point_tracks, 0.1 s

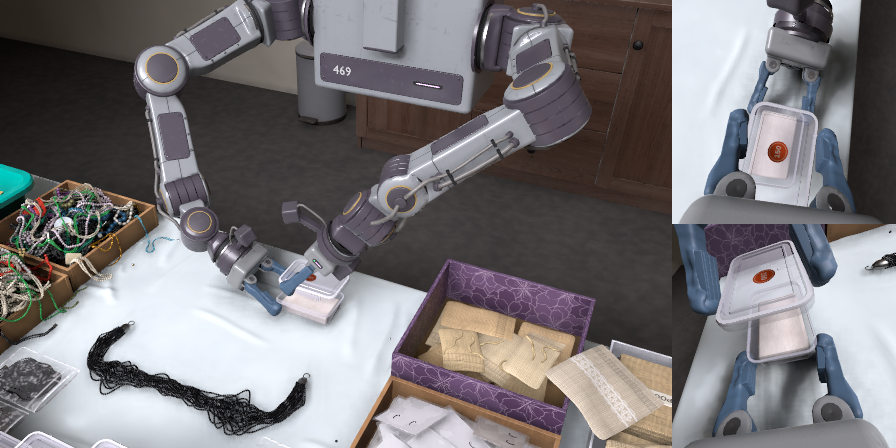R -83 114 1072, 80 59 -9, -45 50 -74, 59. L -53 74 1026, -56 47 68, 46 -50 73, 68. Base. Camera 714, -1 -83 -56
0: (226.1, 249.2, 1.083)
1: (296.1, 278.7, 1.102)
2: (271.4, 307.0, 1.043)
10: (345.1, 234.8, 0.945)
11: (315.0, 254.9, 1.058)
12: (286.9, 286.1, 0.994)
base: (0.000, 0.000, 0.000)

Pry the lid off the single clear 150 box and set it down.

0: (226.2, 249.2, 1.083)
1: (297.9, 276.6, 1.106)
2: (269.3, 309.4, 1.039)
10: (342.4, 237.4, 0.941)
11: (311.1, 258.8, 1.052)
12: (285.6, 287.1, 0.994)
